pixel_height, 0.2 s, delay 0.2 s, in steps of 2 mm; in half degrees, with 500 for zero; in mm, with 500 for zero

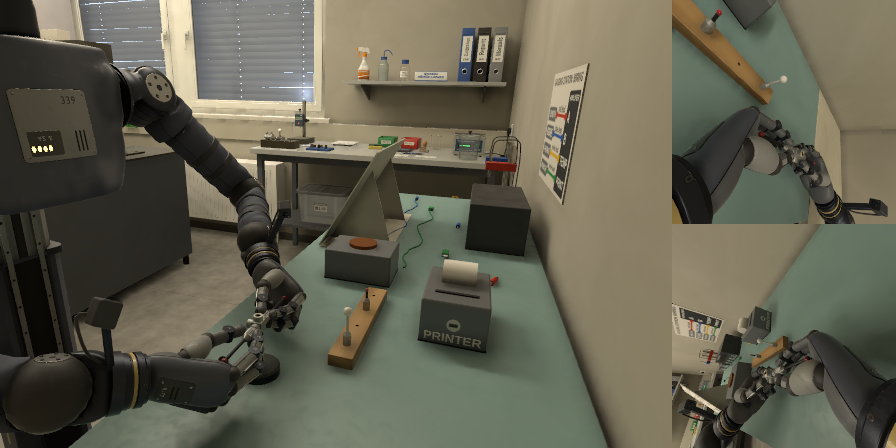R -118 314 496, 32 1 95, 87 38 -30, 8, tips 15 38 125, 24 61 126, 6 60 125, -10 40 65, -22 39 59. L -96 315 559, -20 0 -98, -83 -53 17, 4, tips 15 -37 124, 23 -55 125, 6 -57 125, -10 -43 56, -22 -42 50. Camera 1244, 1 29 96, 100 -2 0

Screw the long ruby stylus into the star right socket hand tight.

R244335465509500527492t501511496i499493498m500494498r500500498l501500498 L267314463500500500496t501487496i498507497m499506498r500500500l501501501
